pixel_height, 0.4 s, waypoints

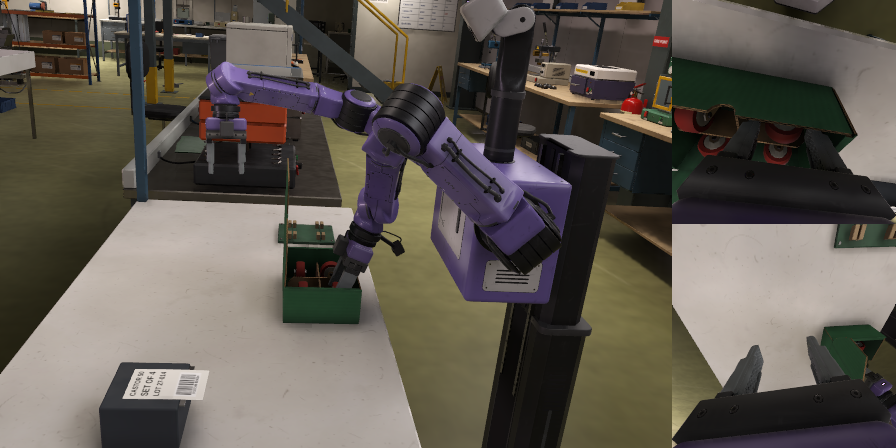R -244 389 1446, 5 98 -20, 97 0 22, 62. L 41 572 1191, -34 94 -3, 8 0 -100, 62. Base. Camera 626, 2 33 94, 100 -7 0

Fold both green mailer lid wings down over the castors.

R225168237499500499500 L330259140500527494500
